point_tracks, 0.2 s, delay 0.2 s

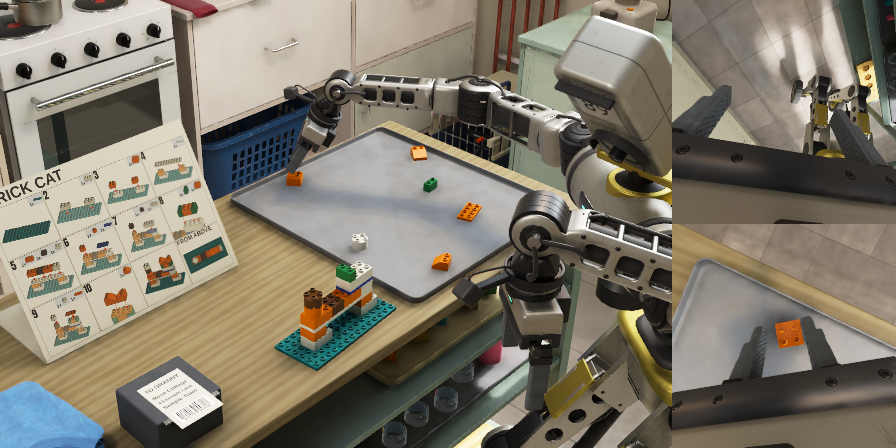R -92 -135 2180, -49 71 50, 12 -52 85, 40. L 230 178 1237, 0 85 52, -9 -52 85, 110. Base. Camera 1081, 0 -85 -52
0: (319.4, 118.8, 2.120)
1: (290.7, 167.4, 2.155)
2: (295.0, 154.6, 2.206)
10: (530.8, 287.1, 1.175)
11: (508.5, 334.2, 1.293)
12: (534.3, 401.9, 1.182)
base: (0.000, 0.000, 0.000)

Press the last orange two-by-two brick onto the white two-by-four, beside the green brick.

0: (319.4, 121.0, 2.125)
1: (290.4, 169.2, 2.161)
2: (295.0, 156.4, 2.211)
10: (530.7, 287.2, 1.175)
11: (508.4, 334.4, 1.293)
12: (534.3, 402.1, 1.182)
